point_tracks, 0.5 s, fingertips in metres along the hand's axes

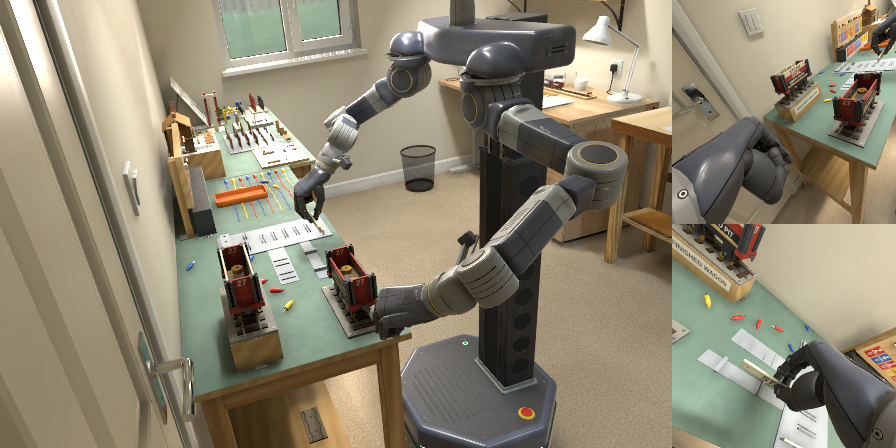R -66 -20 1447, 10 89 45, -95 22 -22, 0, tips 15 39 124, 24 54 125, 6 54 125, -10 40 58, -21 41 53. L 105 182 923, -3 68 73, 97 20 -15, 0, tips 21 -44 81, 17 -48 125, 6 -44 74, -10 -40 66, -22 -39 60. Base. Camera 719, -11 -89 -43
0: (306.1, 175.9, 1.393)
1: (314.8, 215.0, 1.450)
2: (307.9, 216.6, 1.445)
3 thumb: (0.015, 0.039, 0.124)
4 index: (0.024, 0.054, 0.125)
5 middle: (0.006, 0.054, 0.125)
6 ring: (-0.010, 0.040, 0.058)
7 little: (-0.021, 0.041, 0.053)
10: (402.3, 285.9, 0.835)
11: (399.6, 326.9, 0.921)
12: (388.5, 324.3, 0.924)
13 thumb: (0.021, -0.044, 0.081)
14 index: (0.017, -0.048, 0.125)
15 middle: (0.006, -0.044, 0.074)
16 ring: (-0.010, -0.040, 0.066)
17 little: (-0.022, -0.039, 0.060)
base: (0.000, 0.000, 0.000)

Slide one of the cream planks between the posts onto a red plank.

0: (314.2, 177.6, 1.270)
1: (322.5, 220.0, 1.328)
2: (315.0, 221.6, 1.324)
3 thumb: (0.016, 0.049, 0.120)
4 index: (0.023, 0.048, 0.123)
5 middle: (0.006, 0.049, 0.123)
6 ring: (-0.010, 0.042, 0.056)
7 little: (-0.021, 0.042, 0.051)
10: (402.4, 286.0, 0.835)
11: (399.6, 327.0, 0.921)
12: (388.6, 324.3, 0.924)
